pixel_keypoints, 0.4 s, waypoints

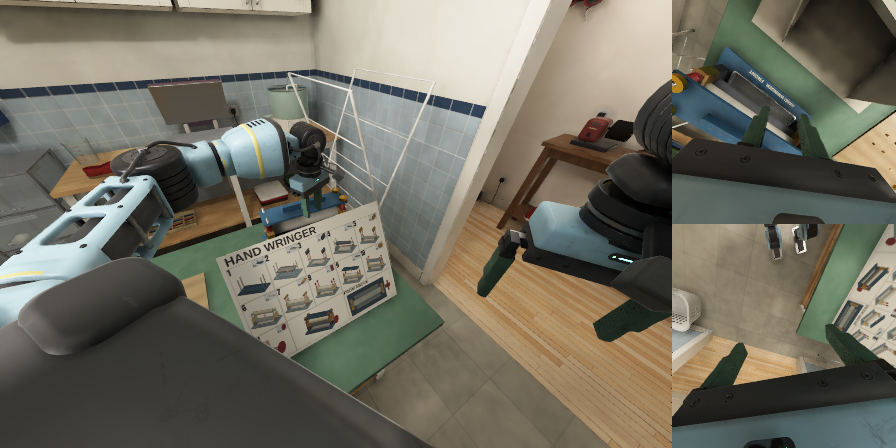R 246 97 267, 0 77 64, -89 -29 35, 110. L -71 -44 673, -1 77 64, -58 51 -63, 40. Base. Head 27 40. Camera 1439, 0 -77 -64

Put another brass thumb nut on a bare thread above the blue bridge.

R786508498 L423453452425516454439498461 B500500500
